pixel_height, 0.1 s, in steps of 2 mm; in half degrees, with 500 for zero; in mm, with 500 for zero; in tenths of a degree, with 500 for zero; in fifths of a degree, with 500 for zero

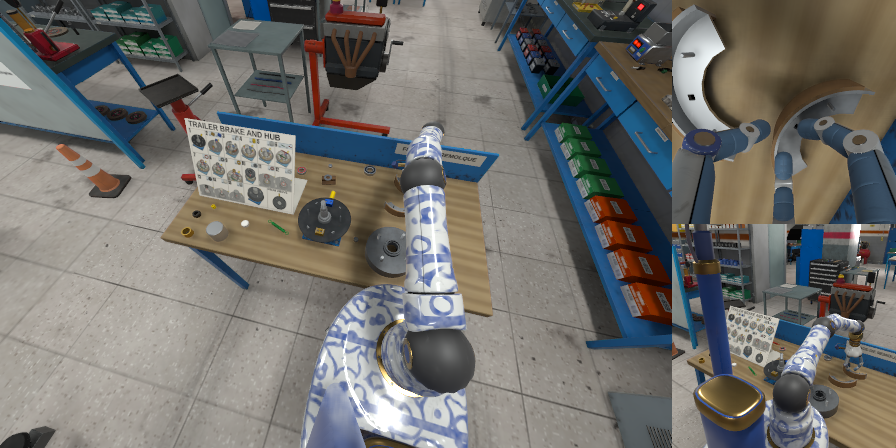R 313 719 629, 1 100 0, 51 0 86, 30, tips 0 -23 146, 20 11 147, -20 11 146. Base. Head 14 59. Camera 1598, 0 85 52, 100 0 0

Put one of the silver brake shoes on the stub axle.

R408186431500501500501t500500500i500500500m500500500 B500500500
